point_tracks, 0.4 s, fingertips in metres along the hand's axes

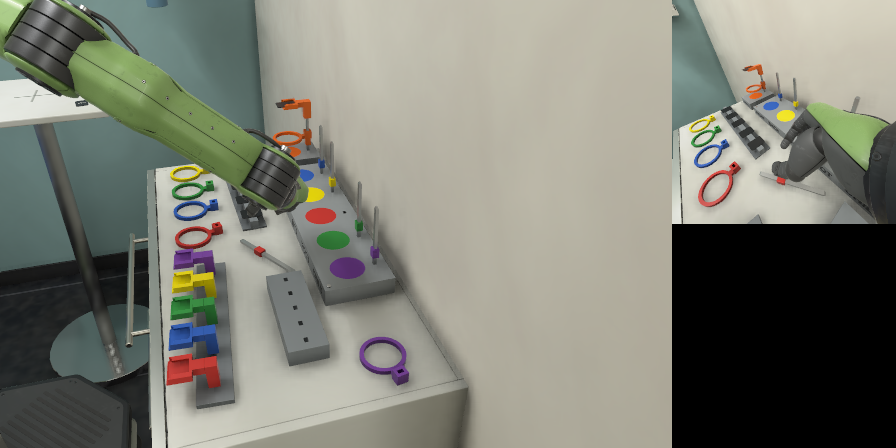R -127 -30 957, -49 44 75, 63 -41 65, 13, tips 15 27 124, 15 67 125, 6 44 74, -10 40 66. Base. Camera 602, 0 -84 -54
0: (290.8, 169.7, 0.866)
1: (253.9, 209.6, 0.946)
2: (267.7, 202.1, 0.967)
3 thumb: (0.015, 0.027, 0.124)
4 index: (0.015, 0.067, 0.125)
5 middle: (0.006, 0.044, 0.074)
6 ring: (-0.010, 0.040, 0.066)
base: (0.000, 0.000, 0.000)

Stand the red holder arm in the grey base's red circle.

0: (292.9, 196.5, 0.893)
1: (256.7, 233.1, 0.972)
2: (270.2, 225.2, 0.994)
3 thumb: (0.016, 0.026, 0.125)
4 index: (0.016, 0.067, 0.126)
5 middle: (0.006, 0.043, 0.074)
